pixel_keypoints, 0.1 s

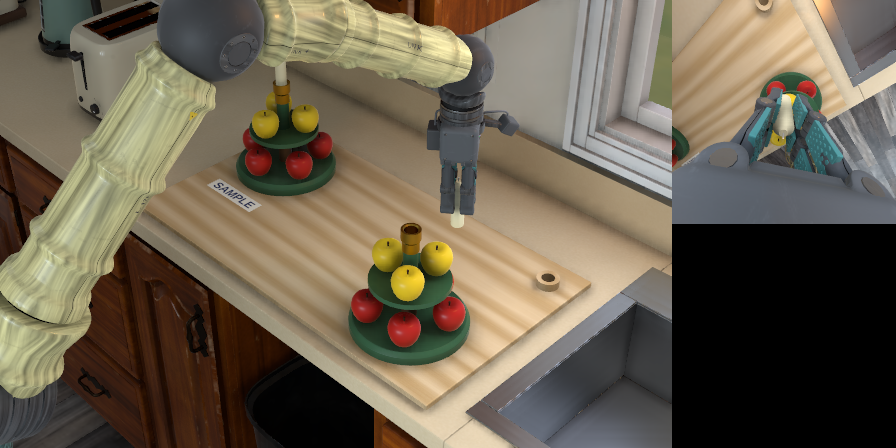R 189 -40 1677, 3 80 59, -17 59 -79, 17. Camera 2112, -2 -81 -59

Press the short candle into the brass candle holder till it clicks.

R597348483595444480595455488
